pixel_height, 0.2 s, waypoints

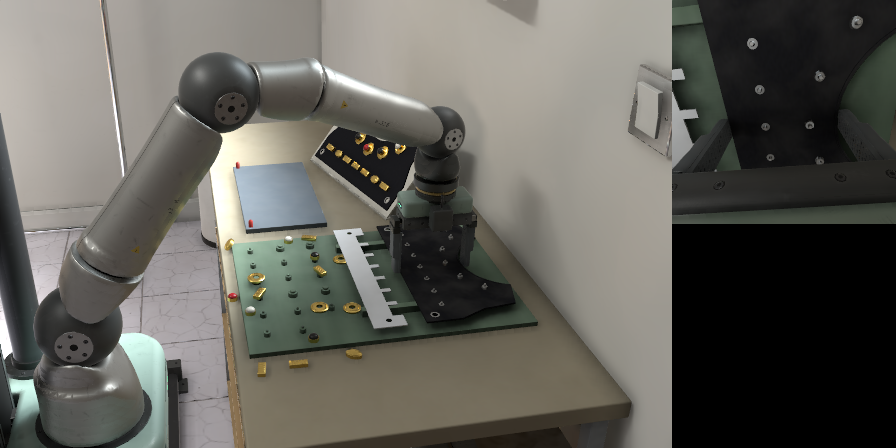R 156 639 1121, 0 100 0, 98 0 19, 106. Camera 671, 0 45 89, 100 0 0

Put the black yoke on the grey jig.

R430257038500500500495
